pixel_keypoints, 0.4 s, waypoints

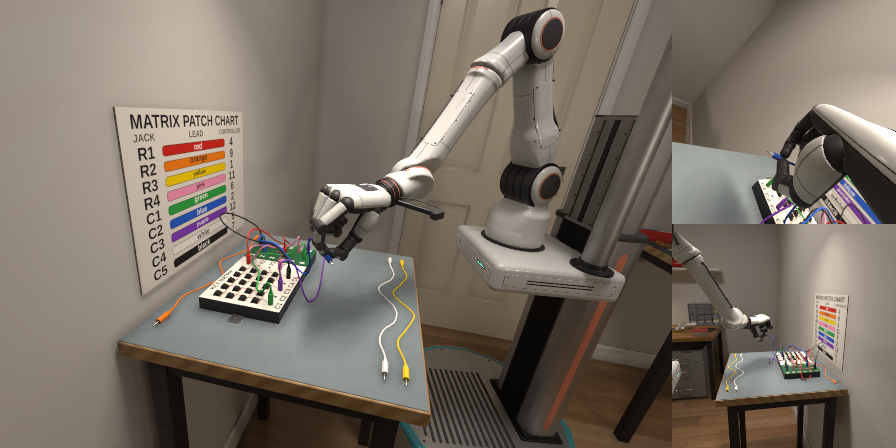R -28 63 600, -57 82 -1, -55 -39 -74, 0, tips 25 52 154, 26 76 156, 9 64 89, -15 61 79, -31 59 72. Base. Camera 413, 9 -94 -34

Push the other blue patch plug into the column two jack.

R521467454476526496470520495t503522488i505478486m500500500r500500500l500500501
